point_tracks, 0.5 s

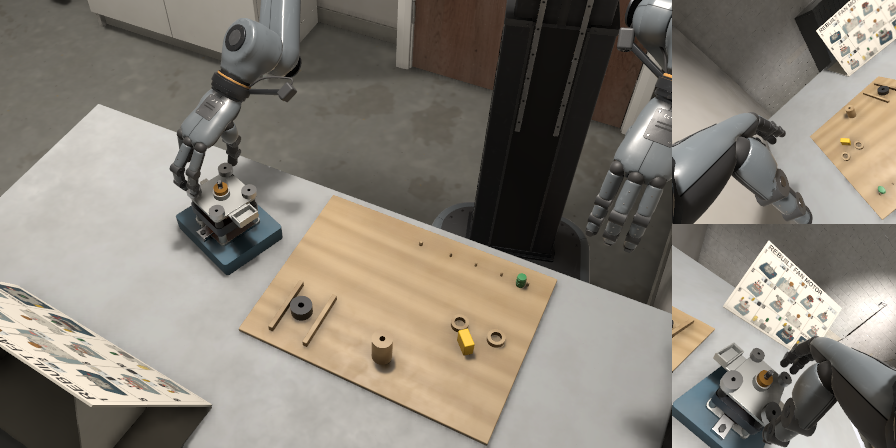R -208 -84 1262, -8 73 68, -67 47 -58, 80, tips 12 -4 122, 28 92 125, 6 93 125, -13 40 67. L 355 -30 947, 3 64 77, 56 -65 52, 96, tips 17 13 122, 29 -106 123, 6 -107 125, -18 -107 121. Base. Camera 1038, -3 -64 -77
0: (208.0, 112.8, 1.180)
1: (232.6, 159.8, 1.291)
2: (186.6, 185.5, 1.233)
3: (0.012, -0.004, 0.122)
4: (0.028, 0.092, 0.125)
5: (0.006, 0.093, 0.125)
6: (-0.013, 0.040, 0.067)
10: (646.8, 128.1, 0.854)
11: (635.9, 170.3, 0.977)
12: (602.2, 229.2, 0.917)
13: (0.017, 0.013, 0.122)
14: (0.029, -0.106, 0.123)
15: (0.006, -0.107, 0.125)
16: (-0.018, -0.107, 0.121)
base: (0.000, 0.000, 0.000)

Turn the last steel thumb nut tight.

0: (201.0, 122.2, 1.166)
1: (225.7, 169.4, 1.276)
2: (180.5, 194.7, 1.220)
3: (0.018, 0.000, 0.124)
10: (647.8, 129.6, 0.854)
11: (636.6, 171.5, 0.977)
12: (603.0, 230.6, 0.916)
base: (0.000, 0.000, 0.003)
